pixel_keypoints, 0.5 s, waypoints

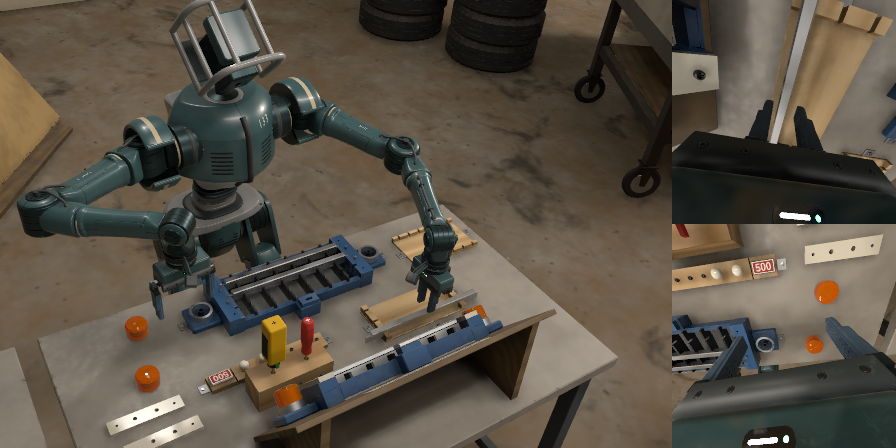R -328 169 1528, -6 79 62, -80 34 -50, 110. L 229 199 1774, -7 79 61, -52 -55 65, 30. Base. Camera 1296, 7 -79 -61

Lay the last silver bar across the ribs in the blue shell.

R345552500 L594573507582615507594634507 B500500500
